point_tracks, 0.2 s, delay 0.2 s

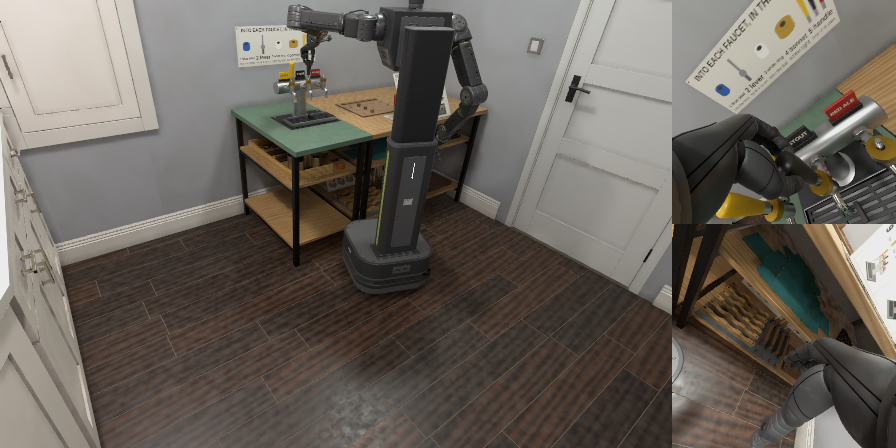R 558 -384 2209, 15 84 52, -40 -43 81, 81, tips 13 -10 103, 18 89 104, 3 90 105, -11 90 102, -24 88 86. L -150 -888 2143, -5 83 55, 68 43 -59, 24, tips 13 -19 105, 20 -56 106, 5 -56 106, -8 -34 56, -18 -33 50. Base. Camera 1515, 5 -84 -55
0: (432.8, 135.2, 2.146)
1: (438.6, 158.1, 2.168)
2: (428.0, 152.9, 2.249)
3: (0.013, -0.010, 0.103)
4: (0.018, 0.089, 0.104)
5: (0.003, 0.090, 0.105)
6: (-0.011, 0.090, 0.102)
7: (-0.024, 0.088, 0.086)
10: (308.2, 37.9, 2.077)
11: (310.4, 62.5, 2.130)
12: (305.3, 61.0, 2.156)
13: (0.013, -0.019, 0.105)
14: (0.020, -0.056, 0.106)
15: (0.005, -0.056, 0.106)
16: (-0.008, -0.034, 0.056)
17: (-0.018, -0.033, 0.050)
base: (0.000, 0.000, 0.000)

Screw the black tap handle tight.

10: (308.1, 38.1, 2.077)
11: (308.1, 62.5, 2.131)
12: (307.6, 61.6, 2.153)
13: (0.015, -0.044, 0.096)
14: (0.018, -0.045, 0.102)
15: (0.005, -0.045, 0.101)
16: (-0.008, -0.034, 0.053)
17: (-0.017, -0.033, 0.048)
